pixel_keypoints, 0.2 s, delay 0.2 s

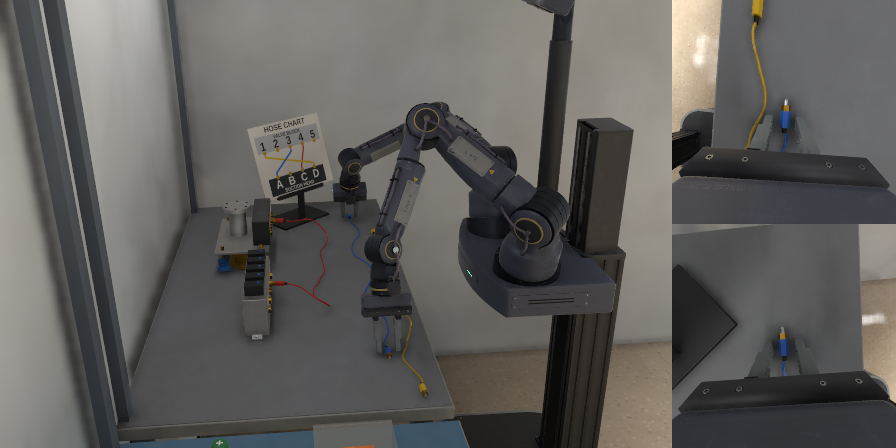R 46 -36 2337, 0 74 67, 100 -6 7, 32. L 120 280 1557, 5 100 3, -100 5 -7, 32. Base. Camera 1715, -3 -93 -38

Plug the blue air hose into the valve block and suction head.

R513442500510483500515483500 L548603500547680500555680499 B500500500
